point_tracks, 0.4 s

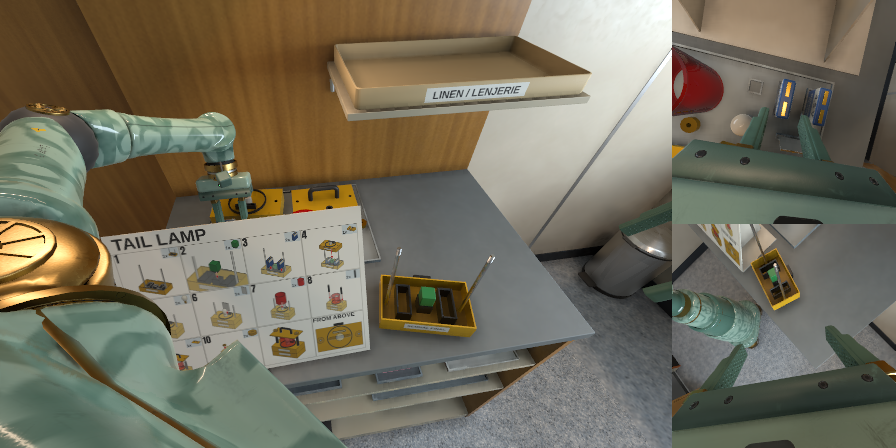R 427 46 412, -47 47 75, 36 -67 65, 110. L -245 2 716, 6 91 40, -99 11 -11, 42. Base. Head 39 46. Camera 618, 0 -69 -72
0: (781.1, 212.7, 0.323)
1: (660.2, 294.9, 0.370)
2: (630.3, 224.4, 0.455)
10: (222.4, 175.1, 0.668)
11: (219.6, 225.4, 0.712)
12: (246.0, 222.6, 0.719)
base: (0.000, 0.000, 0.000)
head: (0.680, 0.802)

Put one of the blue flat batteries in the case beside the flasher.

0: (781.0, 212.7, 0.323)
1: (660.2, 295.0, 0.370)
2: (630.3, 224.5, 0.455)
10: (223.2, 177.7, 0.669)
11: (220.4, 227.7, 0.715)
12: (246.8, 224.8, 0.721)
head: (0.678, 0.802)
